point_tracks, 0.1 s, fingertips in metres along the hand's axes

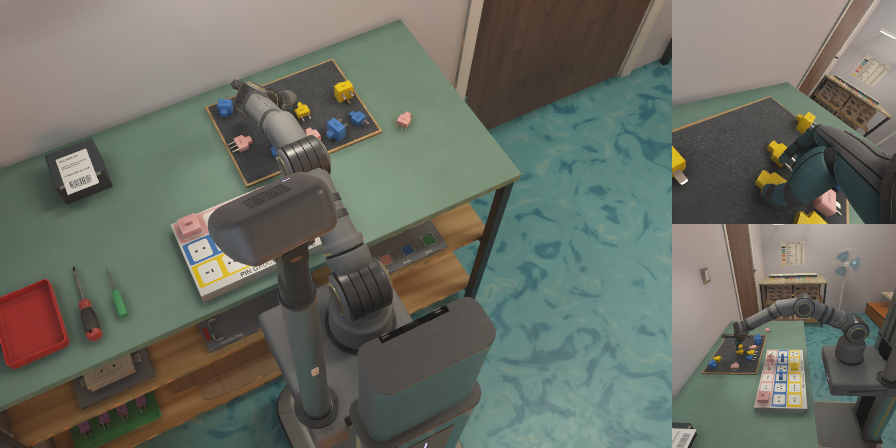R -135 -286 1770, -13 31 94, 83 -49 27, 20, tips 12 17 104, 13 61 105, 5 37 62. Base. Camera 1415, -3 -52 -85
0: (284.8, 87.6, 1.656)
1: (275.4, 114.2, 1.764)
2: (288.6, 107.3, 1.775)
3 thumb: (0.012, 0.017, 0.104)
4 index: (0.013, 0.061, 0.105)
5 middle: (0.005, 0.037, 0.062)
base: (0.000, 0.000, 0.000)

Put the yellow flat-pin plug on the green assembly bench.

0: (283.7, 92.2, 1.680)
1: (275.1, 117.8, 1.789)
2: (286.8, 111.6, 1.798)
3 thumb: (0.012, 0.018, 0.104)
4 index: (0.013, 0.059, 0.105)
5 middle: (0.005, 0.037, 0.063)
